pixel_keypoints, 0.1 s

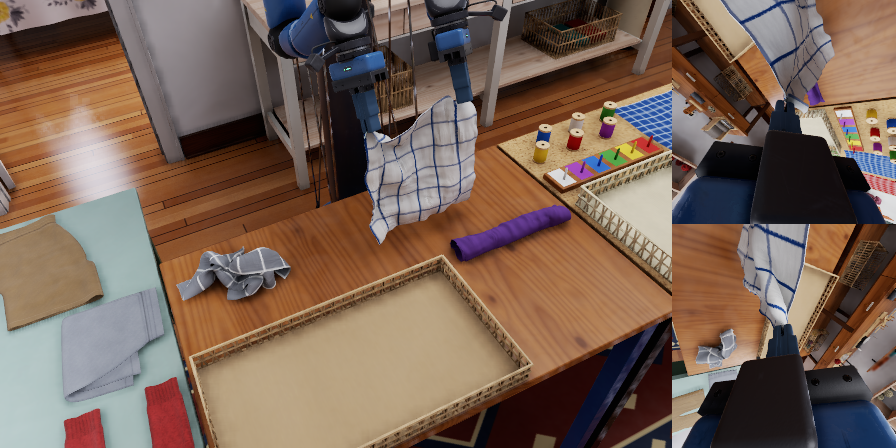R 64 -183 979, 25 93 27, 71 1 -71, 2. L 249 -248 1026, 26 93 27, 36 -35 87, 2. Base. Camera 872, -7 -71 -70

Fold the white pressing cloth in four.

R518254500530353498537350502 L614213500627307498625309502 B500500500
